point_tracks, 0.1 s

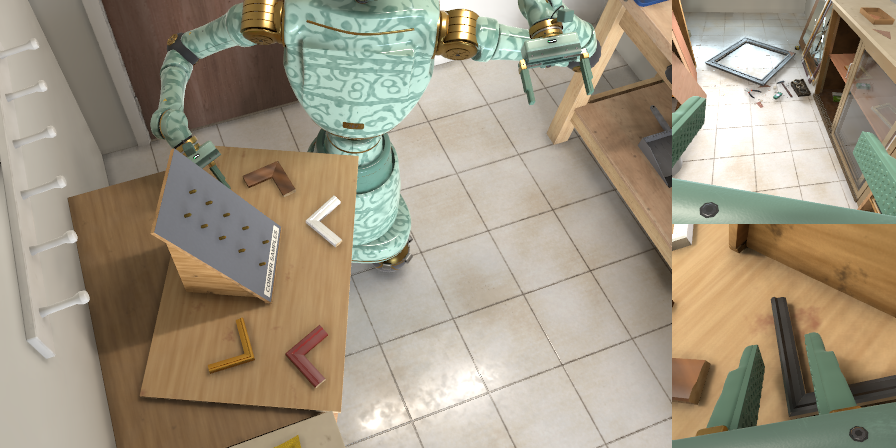R -299 -84 1727, 57 79 22, -71 61 -35, 32. L 469 -274 1402, 15 97 -18, -98 16 6, 110. Base. Camera 1502, 2 -50 -86
0: (190.1, 152.3, 1.701)
1: (226.6, 184.3, 1.736)
2: (211.1, 196.2, 1.718)
10: (547.2, 39.4, 1.424)
11: (528.1, 97.7, 1.405)
12: (590.4, 86.8, 1.398)
base: (0.000, 0.000, 0.000)

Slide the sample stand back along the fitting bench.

0: (191.6, 146.9, 1.683)
1: (229.8, 178.9, 1.716)
2: (209.1, 193.4, 1.700)
10: (547.3, 39.5, 1.424)
11: (528.1, 97.7, 1.406)
12: (590.5, 86.9, 1.398)
